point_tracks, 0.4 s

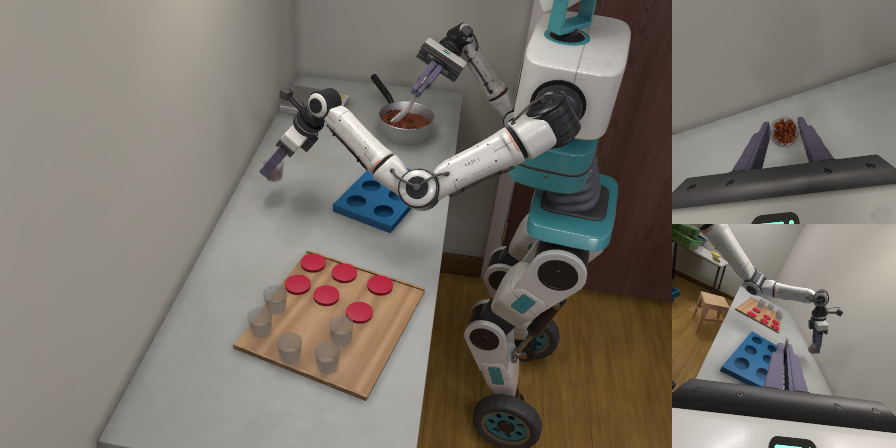R 218 -357 1819, -53 70 -49, -82 -57 7, 3. L -165 -150 1739, -54 49 68, 39 -58 72, 51. Base. Camera 1091, 1 -78 -63
0: (437.2, 63.2, 1.877)
1: (420.3, 91.8, 1.818)
2: (413.1, 86.9, 1.820)
10: (293.7, 136.8, 1.657)
11: (276.4, 157.0, 1.764)
12: (263.8, 171.3, 1.713)
base: (0.000, 0.000, 0.000)

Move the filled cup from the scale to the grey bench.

0: (437.3, 62.9, 1.879)
1: (420.0, 91.1, 1.820)
2: (413.8, 86.9, 1.821)
10: (293.5, 136.0, 1.658)
11: (276.0, 156.5, 1.764)
12: (263.7, 170.4, 1.714)
base: (0.000, 0.000, -0.001)
